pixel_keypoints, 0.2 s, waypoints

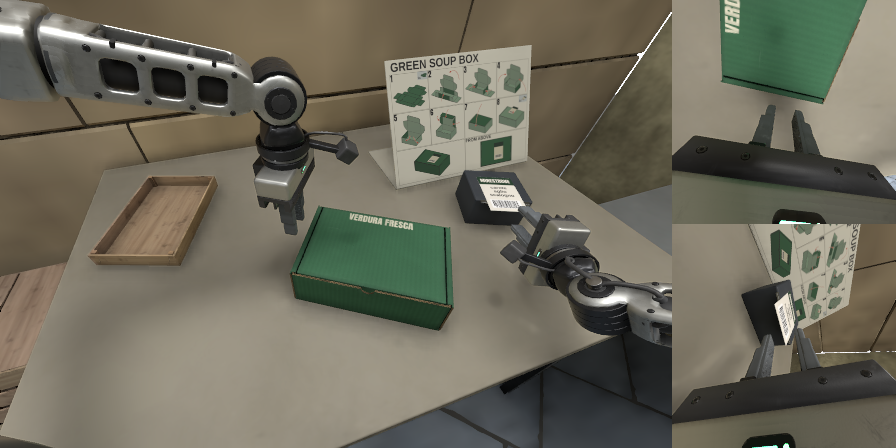R 353 -6 546, 8 -51 85, 2 -86 -52, 30. L -69 -6 481, 0 70 72, -24 69 -68, 25. Base. Head 11 46. Camera 479, 0 -70 -72

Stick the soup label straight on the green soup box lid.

R709529558672494546680461549 L449401500 B500500500 E500499
